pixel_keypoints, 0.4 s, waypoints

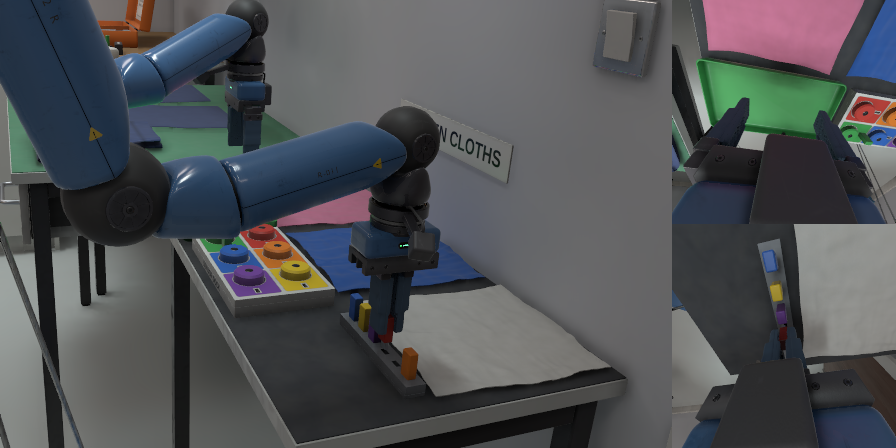R 61 116 906, -7 94 34, 92 -7 39, 11. L -170 -142 1365, -7 94 34, 38 34 -86, 94. Base. Camera 472, 7 -94 -34

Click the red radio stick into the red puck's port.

R545437520529577522543574517 L409285500 B500500500
